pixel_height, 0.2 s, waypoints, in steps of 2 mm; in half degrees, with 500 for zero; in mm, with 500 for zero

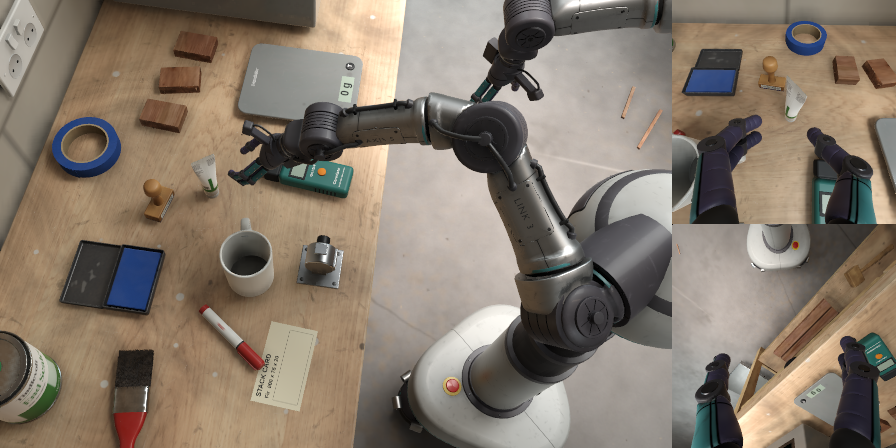R 272 769 590, 0 100 0, -80 0 -60, 83, tips 0 -50 96, 8 49 97, -8 49 97. L -114 823 503, -72 68 12, 20 5 98, 36, tips 0 24 96, 8 -23 97, -8 -23 97. Camera 1848, 3 90 44, 100 -4 0

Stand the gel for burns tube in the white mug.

R492100539 L218152510507490512499t500500500i500500500m500500500
